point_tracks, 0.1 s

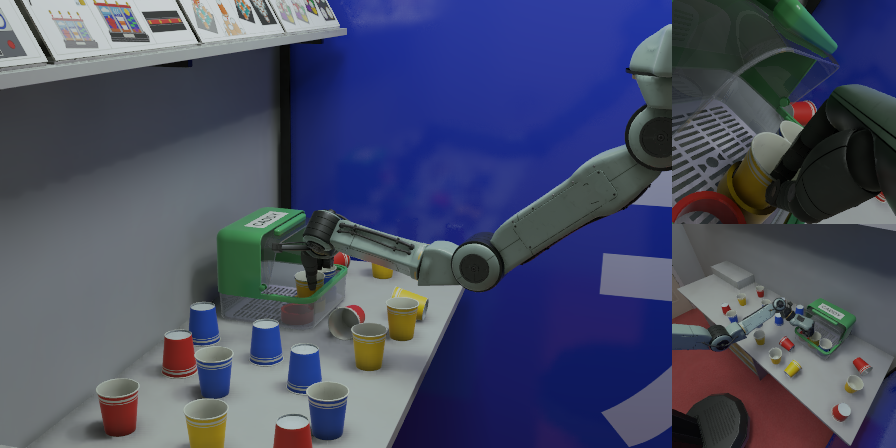R -56 133 2025, -5 82 56, 0 -56 83, 0, tips 19 45 149, 23 60 150, 8 54 76, -13 52 67. Base. Camera 742, 1 -97 -26
0: (312.9, 237.8, 1.957)
1: (311.2, 282.0, 2.016)
2: (311.5, 276.8, 2.033)
3: (0.019, 0.045, 0.149)
4: (0.023, 0.060, 0.150)
5: (0.008, 0.054, 0.076)
6: (-0.013, 0.052, 0.067)
base: (0.000, 0.000, 0.000)

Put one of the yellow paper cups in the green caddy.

0: (312.9, 237.3, 1.957)
1: (311.2, 281.5, 2.017)
2: (311.4, 276.3, 2.033)
3: (0.020, 0.046, 0.148)
4: (0.023, 0.062, 0.150)
5: (0.008, 0.053, 0.076)
